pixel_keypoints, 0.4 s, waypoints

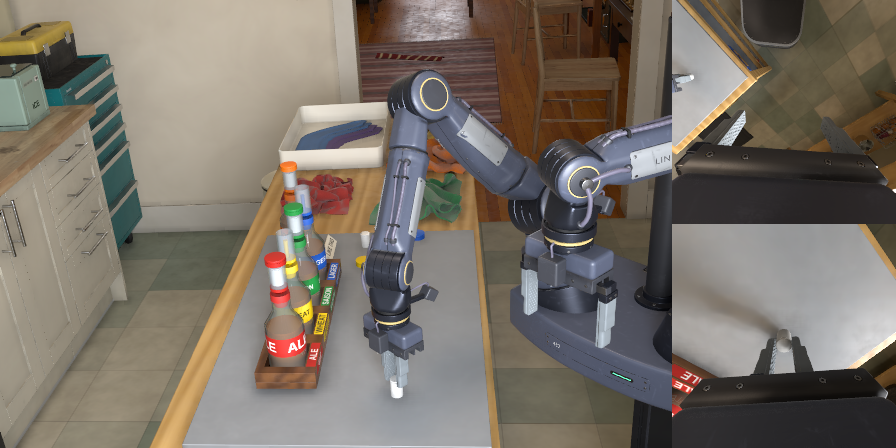R 110 280 1517, 9 90 43, 62 28 -73, 22. L 317 133 1142, 9 90 43, 63 29 -72, 110. Base. Camera 1829, -9 -90 -43

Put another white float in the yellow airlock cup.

R523536496522617494534628497 L730527500767669500690617500 B500500500
